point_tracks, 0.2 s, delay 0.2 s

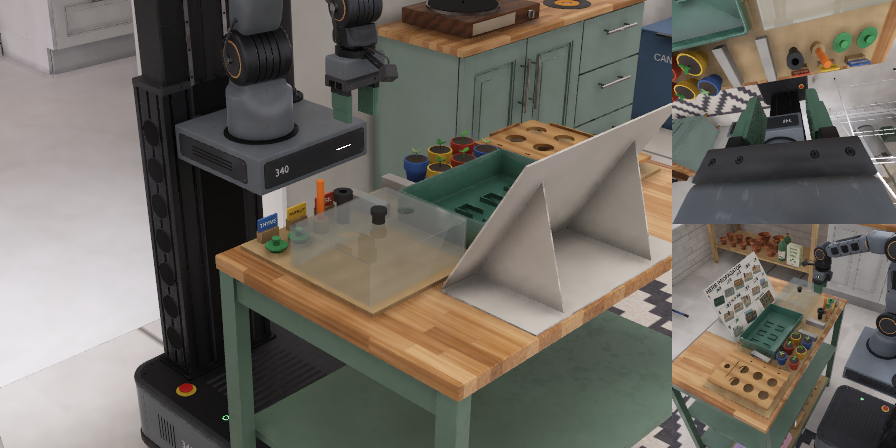R 34 -200 1823, 1 90 43, -73 30 -62, 49. Camera 833, -1 -90 -43
0: (354.2, 42.7, 1.771)
1: (368.1, 104.8, 1.844)
2: (339.8, 114.0, 1.801)

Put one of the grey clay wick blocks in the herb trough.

0: (363.5, 86.1, 1.834)
1: (375.1, 145.0, 1.905)
2: (351.1, 153.7, 1.868)
